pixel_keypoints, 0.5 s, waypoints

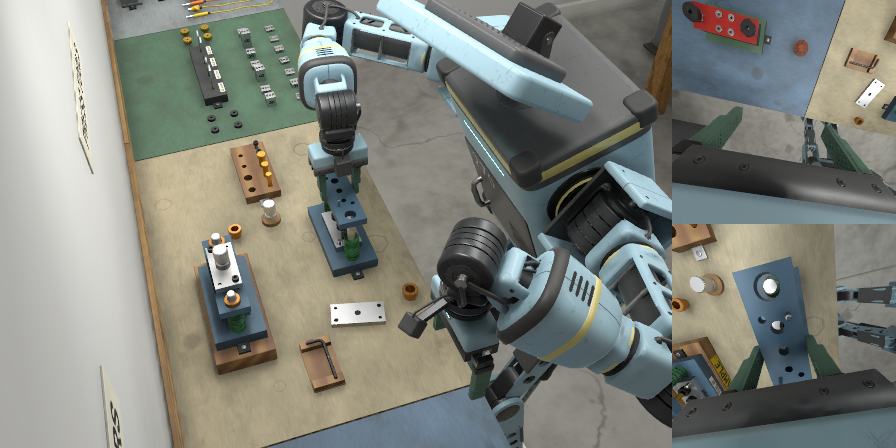R 7 -70 1498, 3 69 72, 95 -24 18, 58. L 170 183 1005, 4 69 72, -30 -68 67, 110. Base. Camera 2060, -4 -69 -72

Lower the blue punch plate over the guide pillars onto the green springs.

R501385505487457506518446505 L628615500 B500500500
